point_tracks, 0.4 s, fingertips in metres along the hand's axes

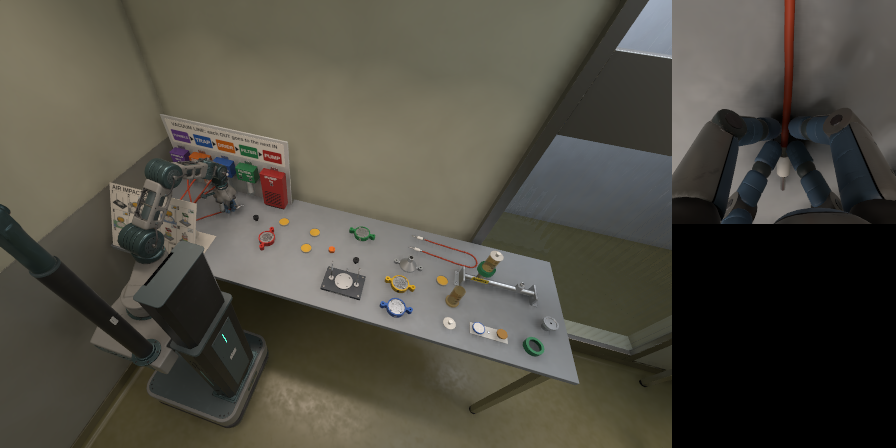R -564 -85 1592, -4 63 78, 27 -74 61, 17, tips 0 -18 157, 20 0 157, 0 17 158, -17 0 158. Base. Camera 1183, 6 -66 -75
0: (223.1, 191.0, 1.498)
1: (227.0, 209.5, 1.581)
2: (230.3, 204.6, 1.603)
3 thumb: (0.000, -0.018, 0.157)
4 index: (0.020, 0.000, 0.157)
5 middle: (0.000, 0.017, 0.158)
6 ring: (-0.017, 0.000, 0.158)
base: (0.000, 0.000, 0.000)

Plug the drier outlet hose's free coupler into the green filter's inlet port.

0: (223.2, 191.5, 1.501)
1: (227.4, 209.5, 1.585)
2: (230.2, 205.2, 1.604)
3 thumb: (0.000, -0.012, 0.158)
4 index: (0.014, 0.000, 0.157)
5 middle: (0.000, 0.018, 0.157)
6 ring: (-0.018, 0.000, 0.157)
